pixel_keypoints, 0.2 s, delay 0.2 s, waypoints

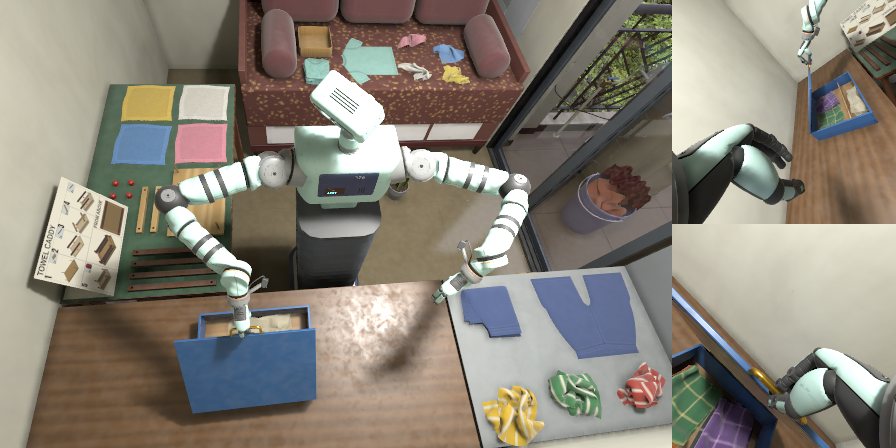R -274 324 1137, -8 57 82, 10 82 -56, 0, tips 14 31 105, 19 41 105, 4 40 105. L 315 215 1129, -16 49 85, 75 -50 43, 25, tips 12 -20 105, 18 -58 105, 3 -58 105. Base. Camera 1580, 9 -45 -89

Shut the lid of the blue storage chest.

R407630504410647504410657504t503516494i497488495m500498499 L620581501607595502596611498t500500500i500499500m500500501 B500500500
